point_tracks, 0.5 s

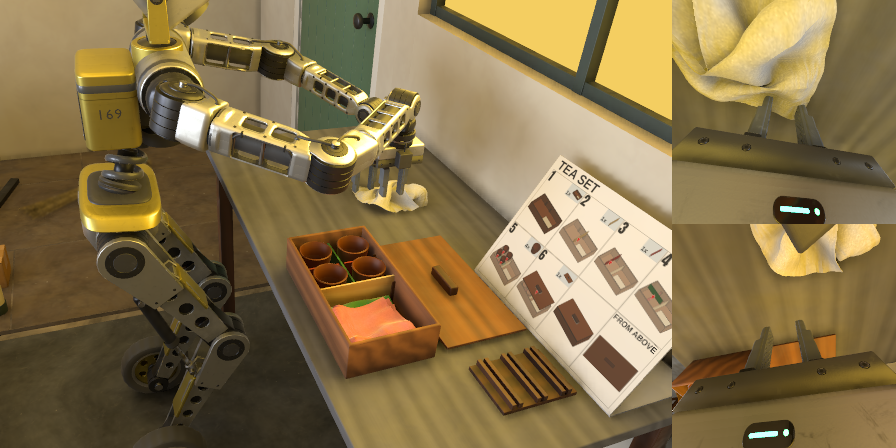R 128 -78 1448, -7 84 54, 93 -14 34, 33. L 70 -96 1635, -7 84 54, -93 14 -34, 32. Base. Camera 803, 7 -84 -53
0: (397.1, 141.3, 1.383)
1: (380.3, 190.3, 1.439)
2: (400.9, 187.5, 1.457)
10: (366.5, 144.2, 1.570)
11: (352.9, 187.4, 1.626)
12: (371.2, 184.9, 1.644)
base: (0.000, 0.000, 0.000)

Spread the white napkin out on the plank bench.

0: (397.1, 141.5, 1.384)
1: (380.3, 190.4, 1.439)
2: (400.9, 187.6, 1.457)
10: (368.3, 144.7, 1.573)
11: (356.4, 187.6, 1.631)
12: (371.1, 185.6, 1.645)
